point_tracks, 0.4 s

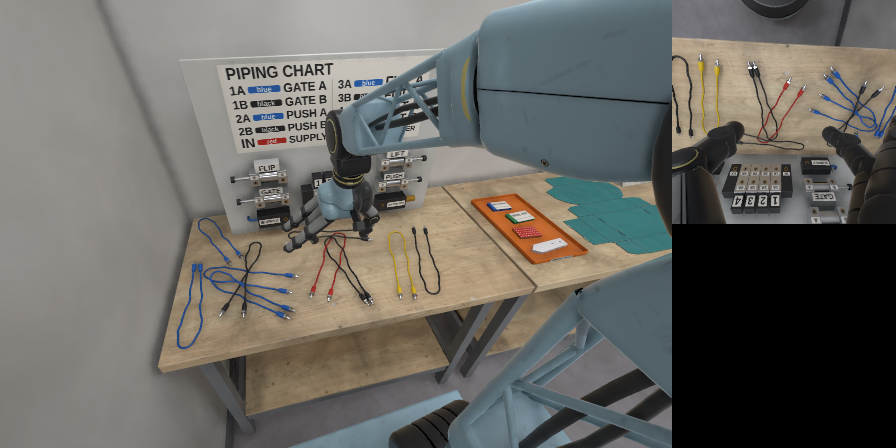R 8 24 694, -8 64 77, -97 11 -20, 100, tips 0 -63 176, 30 124 157, 0 60 178, -30 123 159. Base. Head -16 40. Camera 748, 0 -77 -64
0: (343.5, 198.1, 0.602)
1: (362.0, 229.9, 0.705)
2: (314.1, 235.8, 0.682)
3: (0.000, -0.063, 0.176)
4: (0.030, 0.124, 0.157)
5: (0.000, 0.060, 0.178)
6: (-0.030, 0.123, 0.159)
base: (0.000, 0.000, 0.000)
head: (-0.281, 0.698)

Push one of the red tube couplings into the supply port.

0: (360.6, 192.3, 0.609)
1: (377.1, 223.2, 0.715)
2: (330.1, 229.3, 0.693)
4: (0.030, 0.125, 0.157)
6: (-0.030, 0.125, 0.157)
